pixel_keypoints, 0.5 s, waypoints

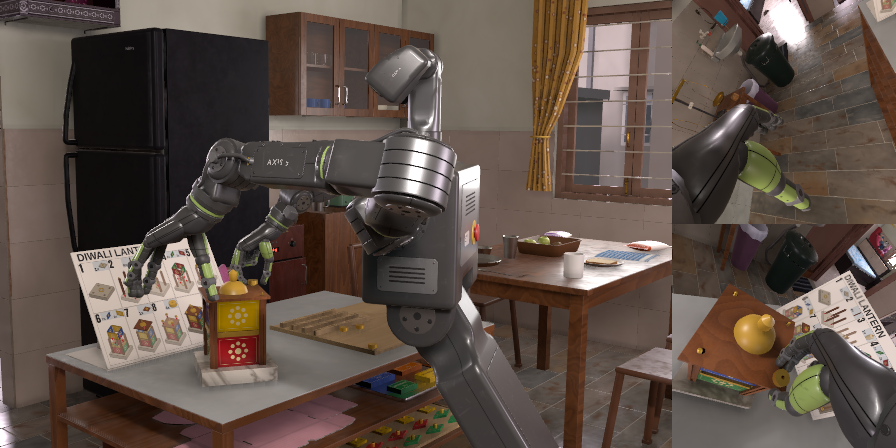R -197 132 1851, 0 99 12, -99 1 -11, 31, tips 15 24 125, 24 70 125, 7 70 126, -10 41 65, -22 39 59. L -241 101 1173, -1 99 13, 95 5 -31, 96, tips 15 12 123, 21 -106 124, 4 -106 125, -13 -107 122, -28 -104 102. Base. Camera 574, 1 -99 -12

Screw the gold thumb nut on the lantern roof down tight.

R417506501425578509409582493t500500500i500500500m500500500r500500500l500500500 L340481501376602500309593500 B500500500
